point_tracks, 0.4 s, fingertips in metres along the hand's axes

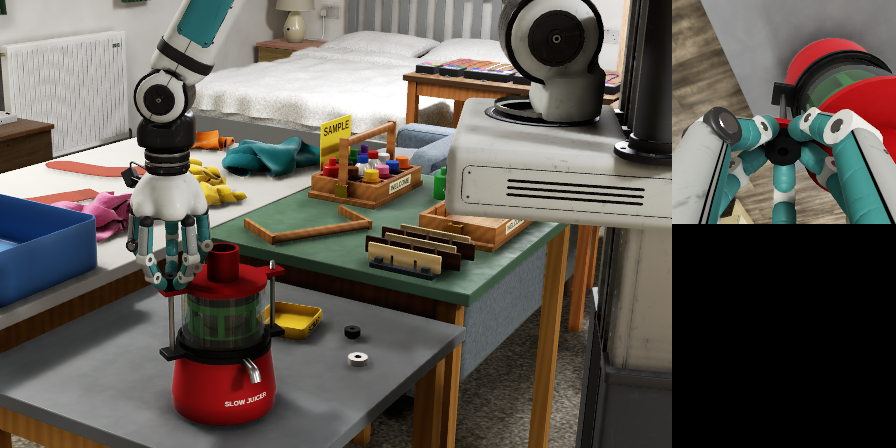R -228 70 1377, -2 95 31, 98 9 -20, 23, tips 0 -20 147, 18 -6 147, 11 15 147, -11 16 147, -20 -6 147. Base. Camera 712, 3 -95 -31
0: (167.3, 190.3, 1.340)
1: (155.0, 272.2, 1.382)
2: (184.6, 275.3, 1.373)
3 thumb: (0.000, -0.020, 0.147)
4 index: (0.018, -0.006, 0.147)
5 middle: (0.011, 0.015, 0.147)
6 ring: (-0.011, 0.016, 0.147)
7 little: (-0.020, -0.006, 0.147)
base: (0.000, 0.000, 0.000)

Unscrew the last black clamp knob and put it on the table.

0: (166.1, 189.6, 1.339)
1: (152.5, 271.1, 1.383)
2: (185.1, 275.3, 1.370)
3 thumb: (0.000, -0.024, 0.146)
4 index: (0.022, -0.007, 0.146)
5 middle: (0.014, 0.018, 0.146)
6 ring: (-0.014, 0.019, 0.146)
7 little: (-0.023, -0.007, 0.146)
